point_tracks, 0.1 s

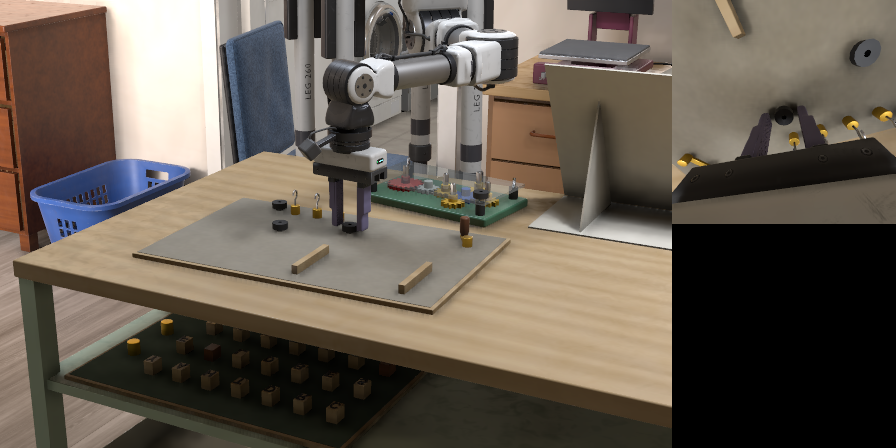R 22 -6 1793, 1 95 32, -82 -18 54, 37. Base. Camera 604, -1 -95 -32
0: (348.8, 146.5, 1.754)
1: (364.0, 222.3, 1.777)
2: (334.4, 216.0, 1.808)
base: (0.000, 0.000, 0.000)

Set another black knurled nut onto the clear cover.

0: (348.9, 149.4, 1.756)
1: (354.3, 223.0, 1.789)
2: (343.8, 220.8, 1.800)
